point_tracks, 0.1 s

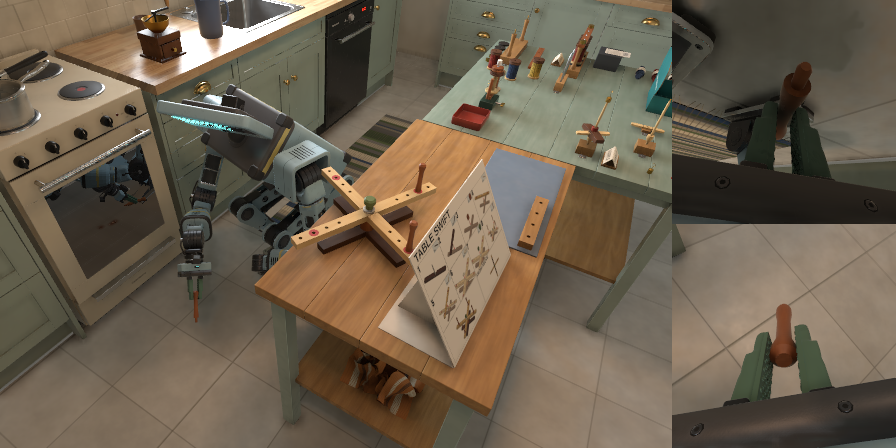R -515 265 1623, 6 99 -8, -80 0 -60, 20. L -313 207 2083, 5 19 98, -99 -9 6, 13. Base. Camera 1661, 3 -75 -67
0: (193.4, 262.4, 1.633)
1: (199.9, 294.7, 1.635)
2: (189.0, 295.7, 1.611)
10: (263.2, 264.4, 1.965)
11: (265.0, 266.6, 2.084)
12: (271.9, 267.3, 2.082)
base: (0.000, 0.000, 0.000)

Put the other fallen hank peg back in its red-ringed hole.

0: (193.4, 262.4, 1.633)
1: (199.7, 294.7, 1.635)
2: (189.2, 295.7, 1.611)
10: (263.1, 264.3, 1.963)
11: (265.2, 266.5, 2.082)
12: (271.5, 267.1, 2.080)
